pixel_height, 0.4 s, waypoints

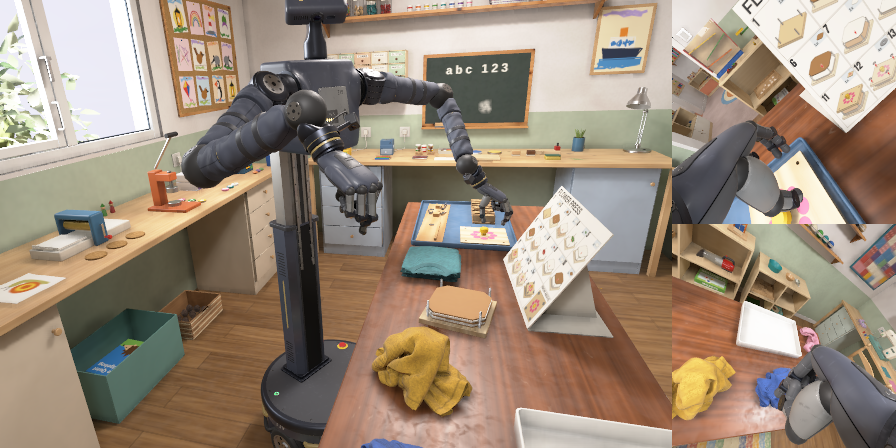R 33 255 689, 0 100 0, 74 0 -67, 0, tips 21 44 80, 17 48 125, 6 43 74, -10 40 66, -22 39 60. L 541 522 1423, 1 100 1, -93 0 38, 50, tips 15 -14 125, 24 -79 125, 6 -79 125, -10 -40 66, -21 -39 59. Base. Camera 629, -2 34 94, 100 5 0

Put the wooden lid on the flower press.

R362226374500500500500t500500500i500500500m500500500r500499501l500500500 L493219106500500500499t500500500i500500501r500500499l500500500 B500500572
